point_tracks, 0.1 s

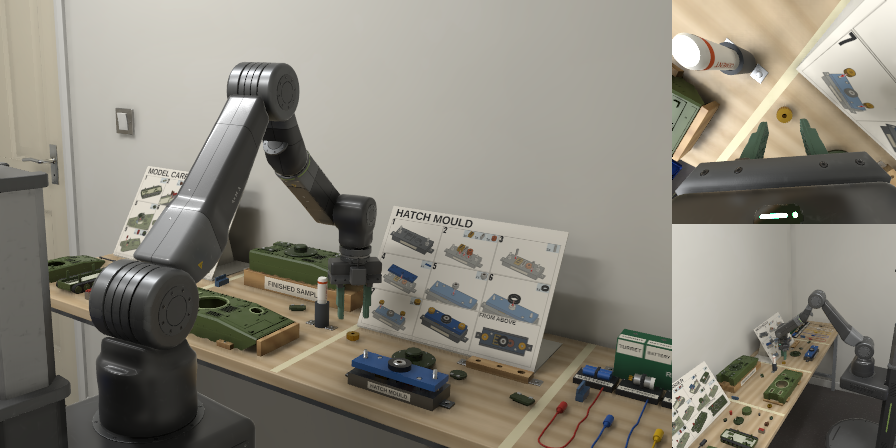R 38 195 1521, -3 97 22, 98 -1 18, 45. Base. Camera 593, 2 -97 -22
0: (354.1, 259.0, 1.494)
1: (337.8, 312.1, 1.515)
2: (366.7, 311.0, 1.526)
base: (0.000, 0.000, 0.000)

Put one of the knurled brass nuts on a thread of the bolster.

0: (354.1, 265.6, 1.497)
1: (337.8, 318.5, 1.518)
2: (366.7, 317.3, 1.529)
